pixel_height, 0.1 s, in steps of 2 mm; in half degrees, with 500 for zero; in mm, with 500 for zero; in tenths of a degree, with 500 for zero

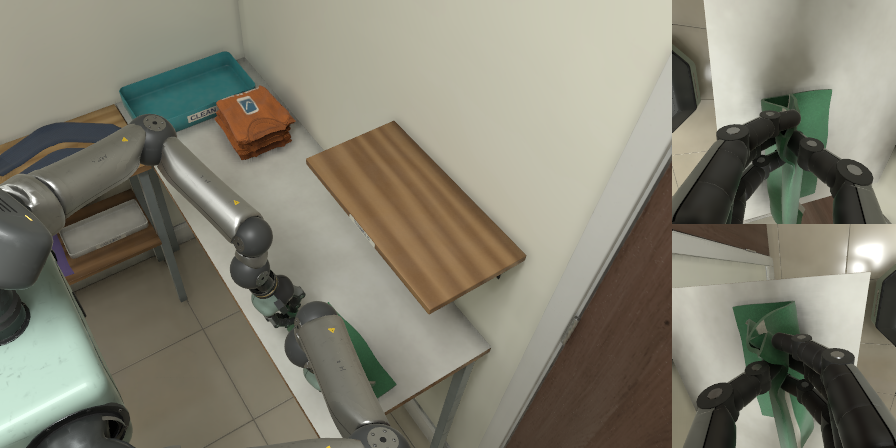R 18 1264 598, 27 95 17, -80 32 -50, 3, tips 0 -11 145, 23 -2 145, 0 10 149, -23 1 146. L -96 1265 762, 27 95 17, 80 -32 51, 5, tips 0 11 144, 23 5 144, 0 -12 148, -23 -3 147. Base. Camera 2130, 1 78 62, 100 -1 0

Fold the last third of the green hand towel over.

R335382434500500499497t500513494i500498498m500487495r500495498 L283313433500500500495t500489495i500501500m500512495r500506497 B500500500
